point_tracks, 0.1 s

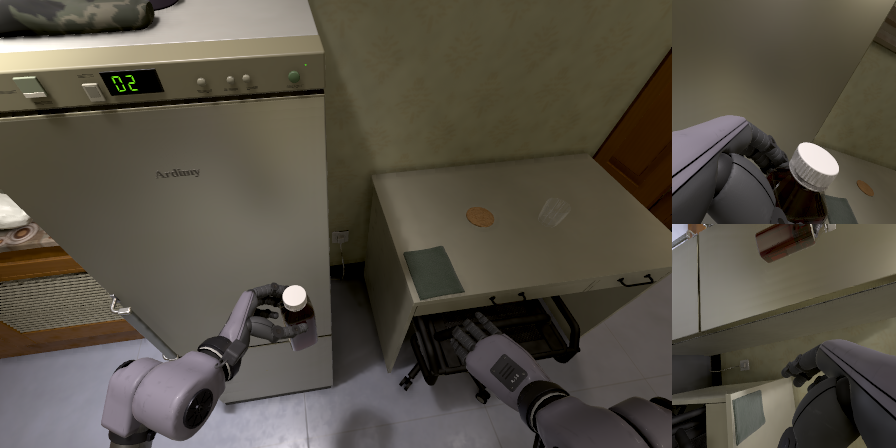R 261 238 567, 36 21 91, -72 -57 41, 96, tips 15 -12 123, 26 106 124, 5 106 125, -16 106 121, -40 102 103. L -75 151 581, 79 9 61, 39 69 -61, 49, tips 17 -9 124, 23 -73 126, 5 -73 125, -13 -73 121, -32 -67 109. Base. Head 3 49. Camera 1657, 0 -66 -75
0: (491.8, 376.2, 0.458)
1: (518.3, 387.1, 0.543)
2: (457.3, 337.3, 0.591)
3: (0.015, -0.012, 0.123)
4: (0.026, 0.106, 0.124)
5: (0.005, 0.106, 0.125)
6: (-0.016, 0.106, 0.121)
7: (-0.040, 0.102, 0.103)
10: (225.1, 313.9, 0.508)
11: (298.8, 325.6, 0.561)
12: (286.6, 292.5, 0.602)
13: (0.017, -0.009, 0.124)
14: (0.023, -0.073, 0.126)
15: (0.005, -0.073, 0.125)
16: (-0.013, -0.073, 0.121)
17: (-0.032, -0.067, 0.109)
base: (0.000, 0.000, 0.000)
head: (0.051, 0.851)

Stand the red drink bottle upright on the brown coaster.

0: (492.4, 375.9, 0.458)
1: (519.0, 386.8, 0.543)
2: (457.9, 337.0, 0.591)
10: (225.3, 313.6, 0.508)
11: (297.7, 321.4, 0.564)
12: (288.2, 295.6, 0.597)
13: (0.020, -0.045, 0.117)
14: (0.022, -0.054, 0.121)
15: (0.005, -0.062, 0.122)
16: (-0.014, -0.069, 0.121)
base: (0.015, -0.057, -0.047)
